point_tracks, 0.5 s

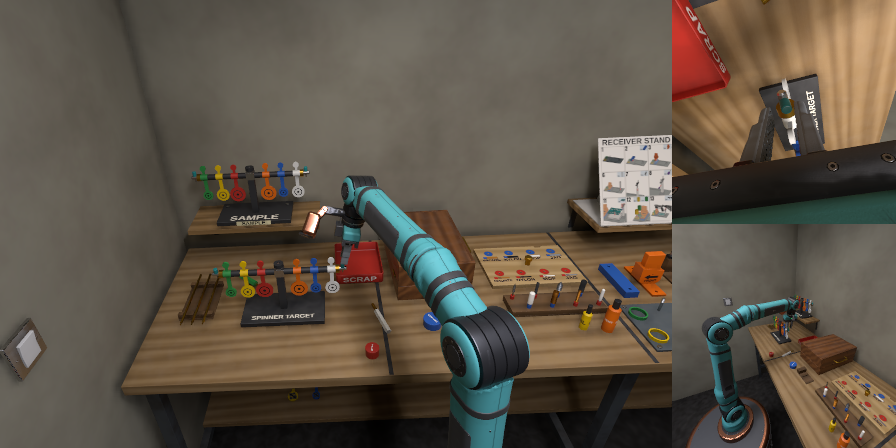R 25 99 1260, -17 84 51, -1 52 -86, 24. Base. Camera 939, -4 -86 -52
0: (351.3, 222.2, 1.199)
1: (343.4, 251.9, 1.279)
2: (343.6, 260.4, 1.242)
base: (0.000, 0.000, 0.000)

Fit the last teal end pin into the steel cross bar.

0: (375.0, 206.0, 1.220)
1: (364.8, 238.1, 1.293)
2: (363.3, 245.1, 1.249)
